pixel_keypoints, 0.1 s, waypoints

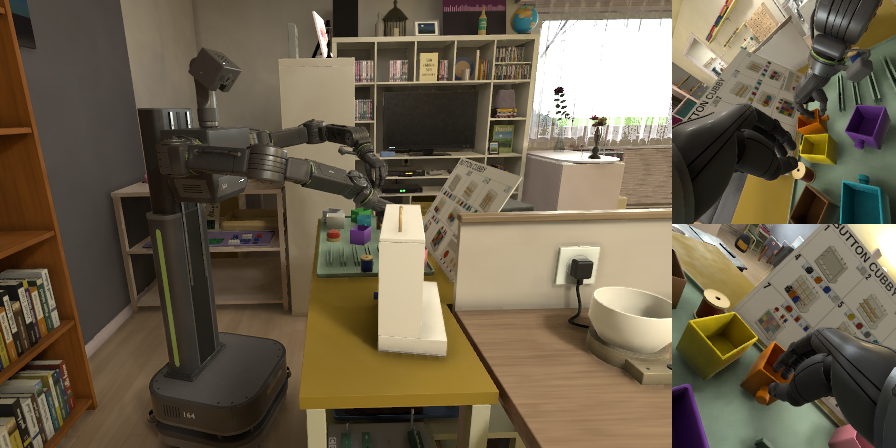R 179 15 1254, 24 93 30, 96 -27 7, 11, tips 13 27 105, 20 51 106, 5 51 105, -8 34 56, -18 33 50. L 137 -134 1368, 10 98 15, -56 -7 82, 6, tips 12 -31 104, 20 -48 105, 5 -49 105, -8 -34 55, -18 -33 50. Base. Camera 1200, -2 -96 -27

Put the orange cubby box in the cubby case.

R547456502549512502560507502t500500500i500500500m500500500r500500500l501500499 L535389500537441497539441503t500500500i500500500m500500500r500500500l500500500 B500500500
